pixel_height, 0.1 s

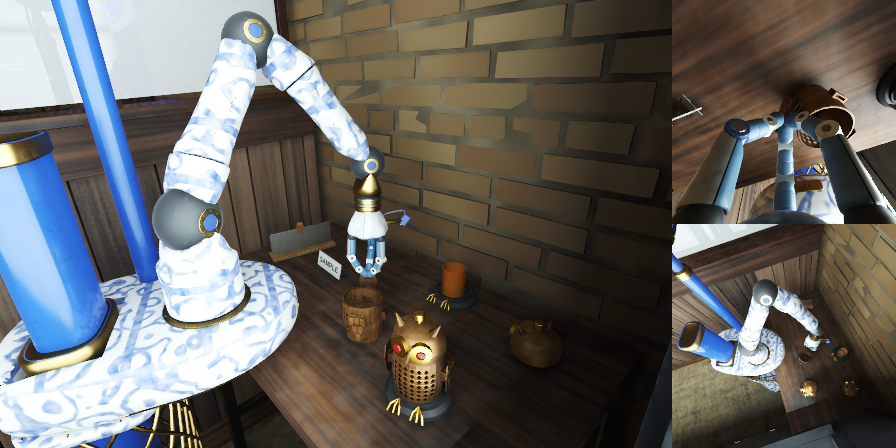R 45 443 771, -4 100 -7, -29 -8 -95, 0, tips 0 -8 146, 6 5 146, -5 5 145. Base. Camera 561, -3 38 92, 100 7 0

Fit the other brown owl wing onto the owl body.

R367270117500500500505t500515491i483489487m517489488
